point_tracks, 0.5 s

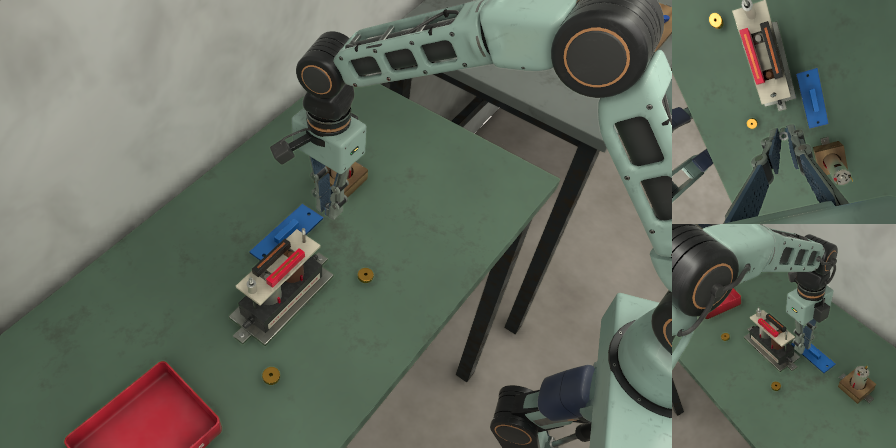R -11 -35 1102, 0 62 78, -77 -50 39, 13. Base. Camera 1841, 1 -62 -79
0: (328.1, 150.2, 1.008)
1: (336.5, 206.9, 1.096)
2: (320.7, 197.0, 1.109)
base: (0.000, 0.000, 0.000)

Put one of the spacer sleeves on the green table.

0: (338.2, 186.6, 1.101)
1: (343.9, 235.1, 1.190)
2: (331.7, 227.2, 1.200)
